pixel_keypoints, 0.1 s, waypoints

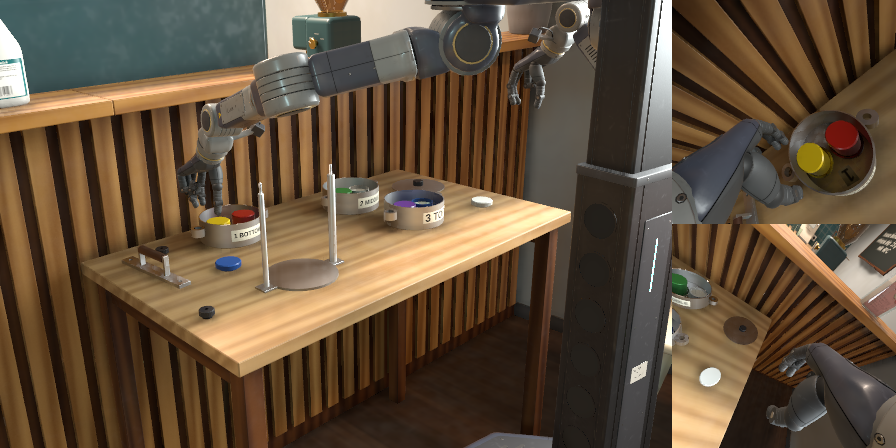R 473 -305 1752, 3 94 34, -56 -27 78, 53, tips 15 13 124, 24 81 125, 6 81 125, -10 40 66, -22 39 59. L -281 -42 1552, 2 94 34, 64 25 -72, 64, tips 15 -8 125, 24 -86 126, 6 -86 126, -10 -40 66, -22 -39 60. Base. Camera 579, -2 -94 -34

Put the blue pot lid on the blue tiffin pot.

R691241500697317502678313499t500500500i500500500m500500500r500500500l500500500 L357411458379497464346488454t500502500i500499500m500499500r500500500l500500500 B500500500
